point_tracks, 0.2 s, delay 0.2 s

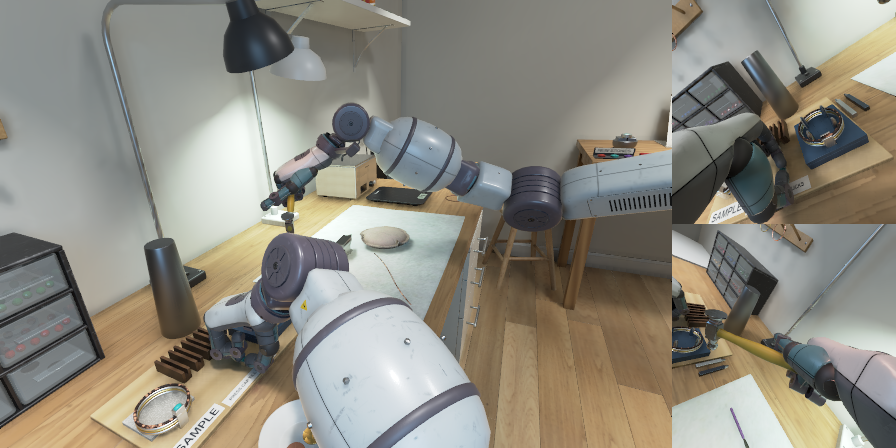R -99 -20 832, -8 90 42, -100 -5 -9, 0, tips 83 119 97, 33 54 71, 7 54 66. L -152 229 571, -6 92 40, 94 18 -29, 0, tips 24 -44 133, 28 -69 135, 9 -55 79. Base. Camera 426, -6 -93 -38
0: (295.0, 165.5, 0.782)
1: (297.7, 214.8, 0.833)
2: (289.2, 214.4, 0.832)
3: (0.083, 0.119, 0.097)
4: (0.033, 0.054, 0.071)
5: (0.007, 0.054, 0.066)
10: (237.8, 302.8, 0.523)
11: (247.1, 365.3, 0.568)
12: (236.5, 361.7, 0.574)
13: (0.024, -0.044, 0.133)
14: (0.028, -0.069, 0.135)
15: (0.009, -0.055, 0.079)
base: (0.000, 0.000, 0.000)

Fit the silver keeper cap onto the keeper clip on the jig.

0: (294.9, 165.2, 0.782)
1: (297.6, 214.6, 0.833)
2: (289.2, 214.2, 0.831)
3: (0.084, 0.118, 0.098)
4: (0.033, 0.056, 0.070)
5: (0.007, 0.056, 0.066)
10: (233.3, 281.8, 0.511)
11: (244.2, 347.3, 0.556)
12: (233.3, 343.9, 0.561)
13: (0.024, -0.049, 0.131)
14: (0.028, -0.064, 0.133)
15: (0.009, -0.054, 0.079)
